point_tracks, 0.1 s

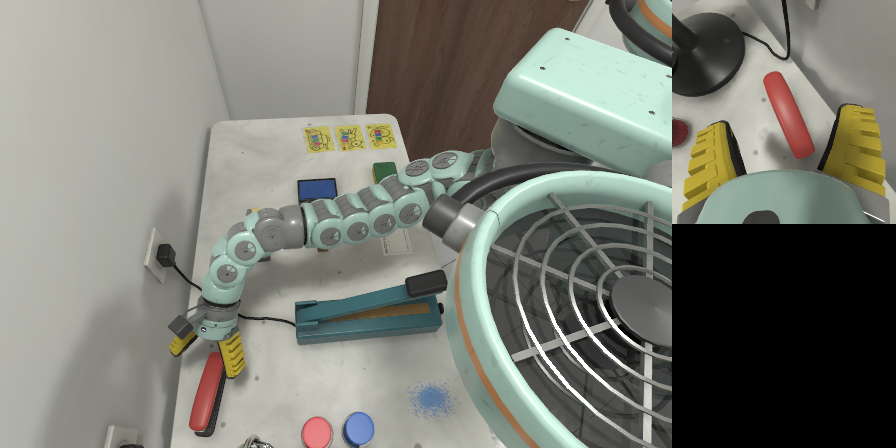R -230 243 638, -26 94 21, -94 -30 16, 77. Camera 797, 3 -56 -83
0: (218.8, 299.1, 0.613)
1: (229.8, 369.8, 0.630)
2: (181.8, 350.0, 0.646)

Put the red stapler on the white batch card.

0: (221.7, 303.7, 0.631)
1: (232.1, 372.3, 0.648)
2: (185.7, 353.1, 0.664)
